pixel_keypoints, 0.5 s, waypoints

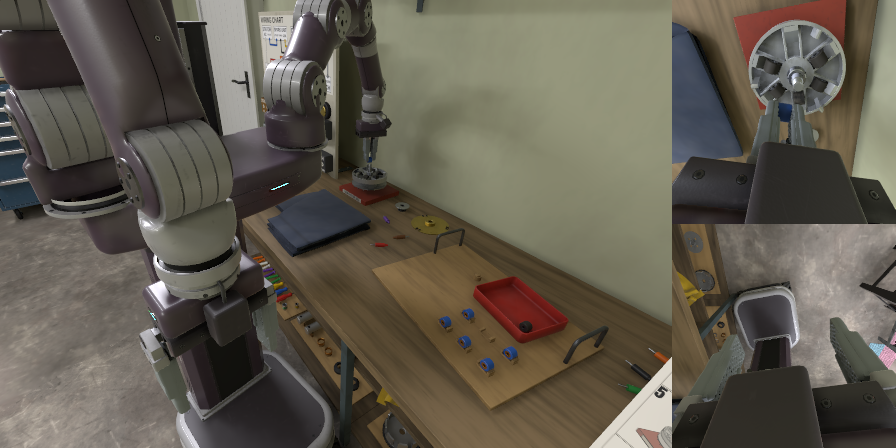R -119 151 367, -1 86 51, -72 35 -60, 94. L 117 -236 1178, -1 86 50, 97 -12 22, 14. Base. Camera 555, 1 -86 -51

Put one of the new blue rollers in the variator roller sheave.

R369579499 L528354555529402553525403552 B500500500
